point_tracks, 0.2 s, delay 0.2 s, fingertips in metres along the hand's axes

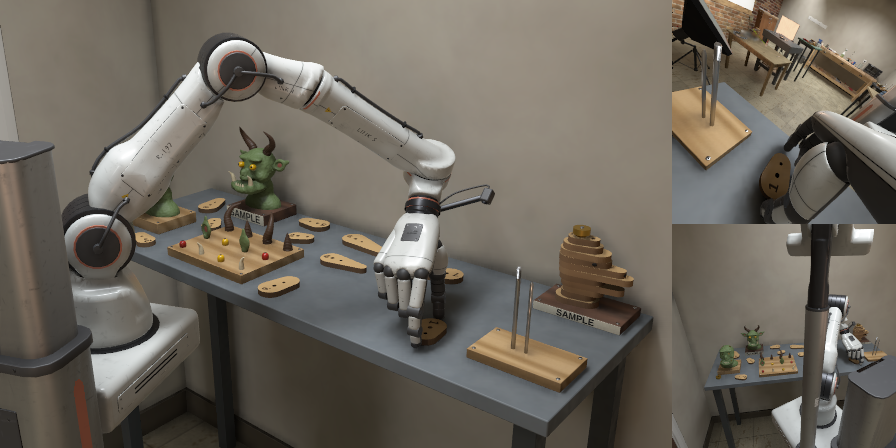R 164 177 1334, 12 96 27, -45 29 -84, 64, tips 21 8 177, 21 124 178, 9 62 106, -14 57 93, -30 56 85. Base. Camera 1513, -1 -94 -35
0: (420.0, 258.6, 1.302)
1: (434.3, 312.5, 1.369)
2: (417.9, 331.5, 1.299)
3 thumb: (0.021, 0.008, 0.177)
4 index: (0.021, 0.124, 0.178)
5 middle: (0.009, 0.062, 0.106)
6 ring: (-0.014, 0.057, 0.093)
7 little: (-0.030, 0.056, 0.085)
base: (0.000, 0.000, 0.000)

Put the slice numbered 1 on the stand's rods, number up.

0: (419.9, 261.6, 1.304)
1: (434.2, 315.3, 1.371)
2: (417.7, 334.4, 1.301)
4 index: (0.021, 0.125, 0.178)
5 middle: (0.009, 0.062, 0.105)
